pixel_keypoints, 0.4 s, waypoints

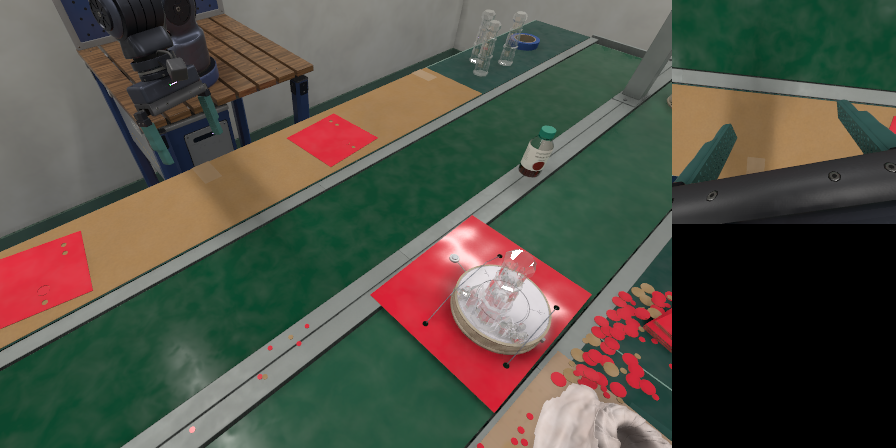R -265 -152 696, 22 79 57, -53 59 -61, 110. Camera 1388, 0 -68 -74

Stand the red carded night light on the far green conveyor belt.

R380292459437371447382421446
